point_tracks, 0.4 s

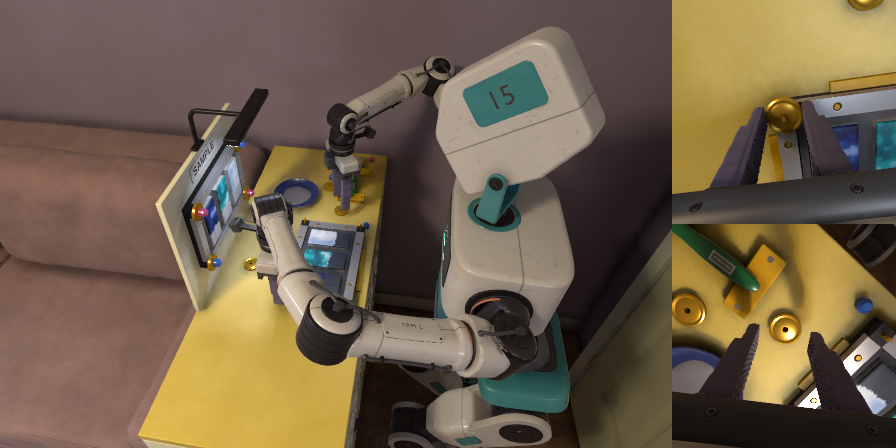R 15 -73 1278, 0 72 69, 34 65 -68, 53. L -128 159 1056, 0 72 69, 16 -68 71, 39. Base. Camera 884, 0 -72 -69
0: (340.8, 163.5, 1.195)
1: (335.9, 189.9, 1.303)
2: (344.9, 205.6, 1.254)
10: (275.7, 256.2, 0.973)
11: (283.7, 280.6, 1.077)
12: (277.5, 300.2, 1.036)
base: (0.000, 0.000, 0.000)

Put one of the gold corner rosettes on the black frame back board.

0: (340.7, 163.5, 1.195)
1: (335.8, 190.0, 1.303)
2: (344.8, 205.6, 1.254)
10: (275.8, 256.5, 0.974)
11: (284.8, 277.5, 1.085)
12: (276.3, 304.1, 1.029)
